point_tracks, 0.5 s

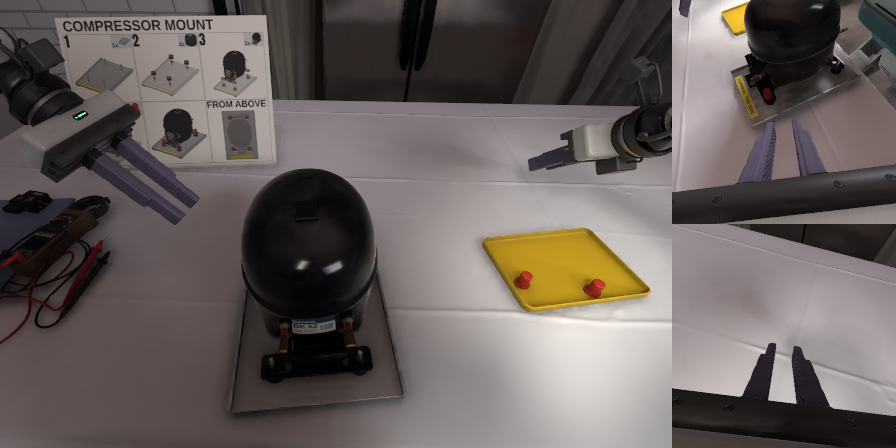R 400 -117 617, -9 3 100, 99 -8 9, 25. L -220 -25 456, 68 63 36, -25 67 -70, 25. Base. Head 3 44. Camera 1168, 0 -73 -69
0: (599.8, 145.3, 0.498)
1: (532.1, 163.0, 0.615)
2: (553.7, 161.4, 0.619)
10: (99.9, 144.3, 0.412)
11: (170.5, 215.7, 0.440)
12: (189.3, 195.5, 0.471)
base: (0.000, 0.000, 0.000)
head: (0.058, 0.760)

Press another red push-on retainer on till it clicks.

0: (599.5, 145.3, 0.498)
1: (532.0, 163.0, 0.616)
2: (553.6, 161.5, 0.620)
10: (79.4, 140.4, 0.400)
11: (154.4, 213.5, 0.431)
12: (173.7, 192.9, 0.463)
